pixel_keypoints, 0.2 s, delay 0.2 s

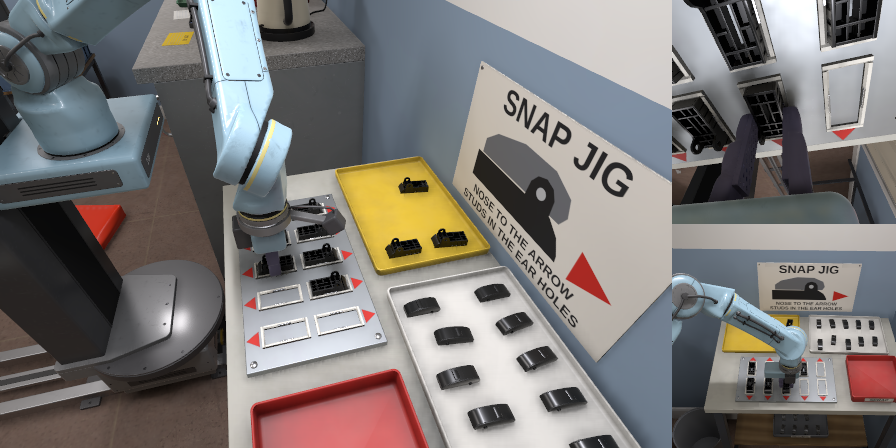R -92 61 548, 1 74 68, 23 66 -72, 21. Camera 442, -2 -74 -68

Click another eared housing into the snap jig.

R426466495435541503439580487
